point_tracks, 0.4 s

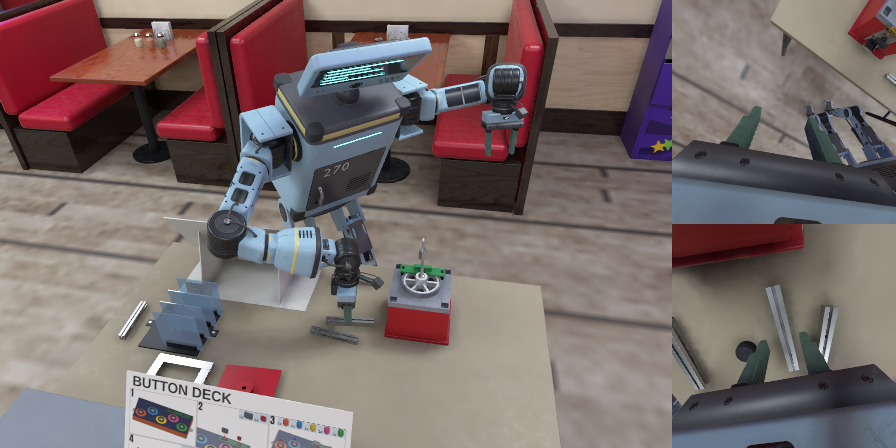R 37 249 1415, 5 81 59, -11 59 -80, 43. L 497 -222 1519, 6 90 44, -99 9 -5, 62. Base. Camera 1074, -5 -81 -58
0: (346.6, 279.6, 1.345)
1: (348.9, 303.3, 1.440)
2: (346.9, 319.4, 1.389)
10: (502.3, 110.5, 1.467)
11: (485.6, 151.0, 1.517)
12: (511.9, 148.8, 1.521)
base: (0.000, 0.000, 0.000)

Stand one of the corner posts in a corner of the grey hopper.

0: (348.2, 287.4, 1.357)
1: (350.1, 310.7, 1.452)
2: (348.4, 326.8, 1.401)
